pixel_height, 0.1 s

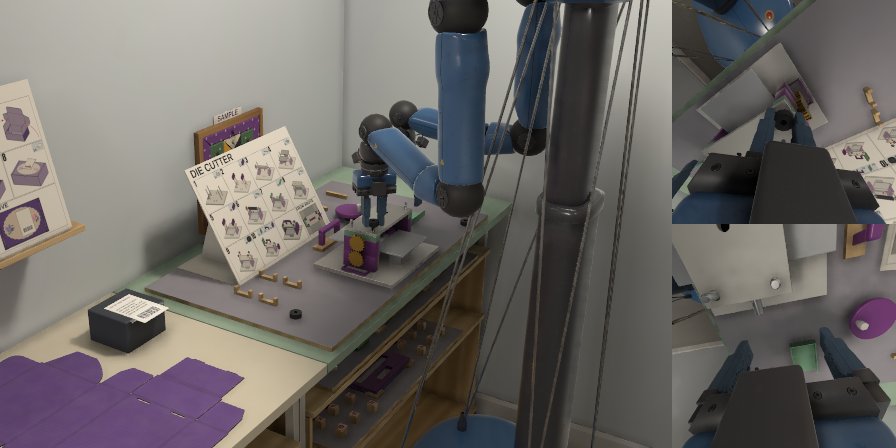R 180 877 2231, 0 100 0, -86 0 51, 94. L 99 844 1993, 0 100 0, -97 0 -24, 26. Base. Camera 1001, 0 39 92, 100 -1 0

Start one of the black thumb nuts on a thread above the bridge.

R399196124 L372221153500500500474 B500500500
